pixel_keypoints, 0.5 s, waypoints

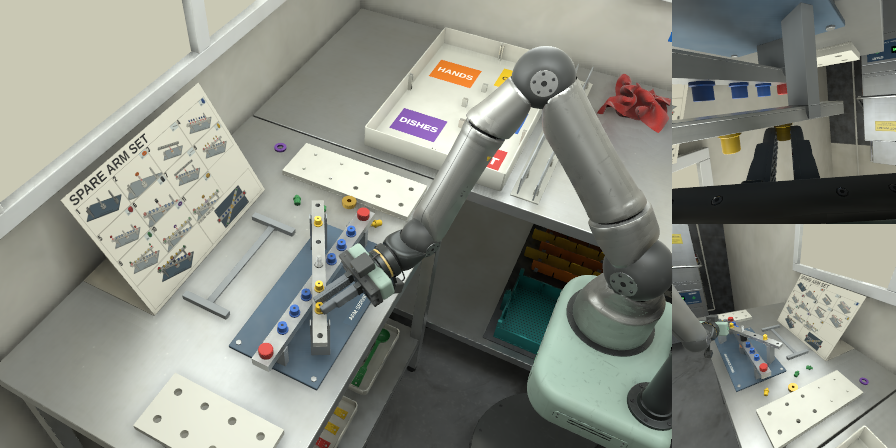R -23 146 1189, -83 54 -17, 52 62 -58, 13. Camera 1089, 0 -68 -73

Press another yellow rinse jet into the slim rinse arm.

R540563500480603504493629496
